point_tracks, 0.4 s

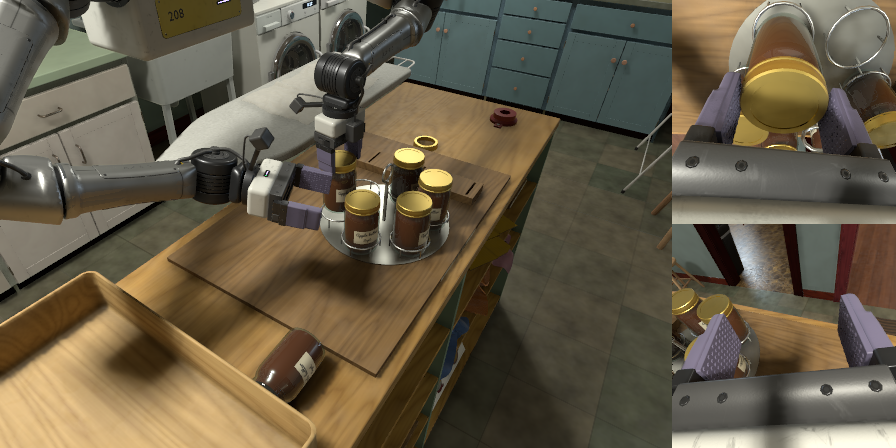R -27 -39 734, 98 22 -2, -15 62 -77, 88. L 8 -135 950, 0 78 62, 66 -47 58, 69. Base. Camera 658, 0 -78 -62
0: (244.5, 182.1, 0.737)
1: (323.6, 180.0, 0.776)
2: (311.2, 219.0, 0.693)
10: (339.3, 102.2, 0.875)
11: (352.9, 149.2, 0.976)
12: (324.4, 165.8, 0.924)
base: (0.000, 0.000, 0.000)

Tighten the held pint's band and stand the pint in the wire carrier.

0: (244.6, 182.1, 0.737)
1: (323.7, 180.0, 0.776)
2: (311.3, 219.0, 0.693)
10: (339.2, 111.4, 0.887)
11: (350.8, 158.0, 0.984)
12: (326.5, 172.5, 0.939)
